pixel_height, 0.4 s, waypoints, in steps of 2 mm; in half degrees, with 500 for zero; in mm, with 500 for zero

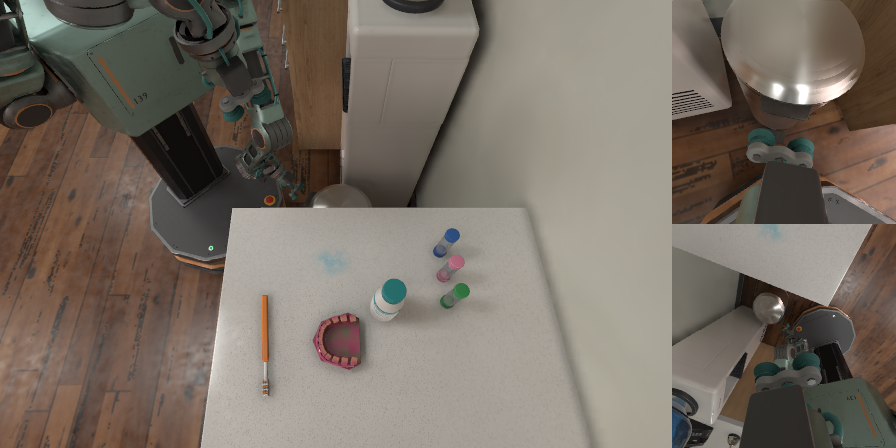R -124 394 383, 18 98 4, -81 17 -56, 40. L -128 1187 704, 64 69 -32, -46 1 -89, 40. Camera 1559, 2 90 43, 100 -2 0

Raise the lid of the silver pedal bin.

R260134572505520482500 L301197161499501500500
